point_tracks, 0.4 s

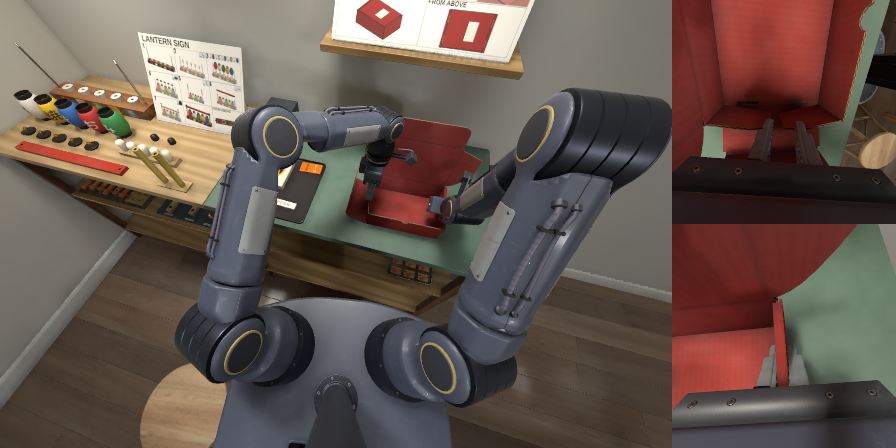R 339 -55 778, 16 -10 98, 96 23 -13, 9. L 108 -99 749, -5 63 78, -28 74 -61, 25. Base. Head 5 60. Camera 672, 0 -50 -87
0: (450.7, 207.4, 0.660)
1: (434.4, 205.0, 0.779)
2: (443.5, 207.0, 0.776)
10: (376.4, 159.6, 0.655)
11: (367.9, 196.3, 0.735)
12: (370.7, 186.9, 0.762)
base: (0.000, 0.000, 0.000)
head: (0.086, 1.046)

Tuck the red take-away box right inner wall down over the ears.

0: (450.7, 207.5, 0.660)
1: (432.2, 204.6, 0.781)
2: (446.0, 207.6, 0.775)
10: (376.2, 160.6, 0.659)
11: (367.8, 197.3, 0.737)
12: (370.7, 187.7, 0.766)
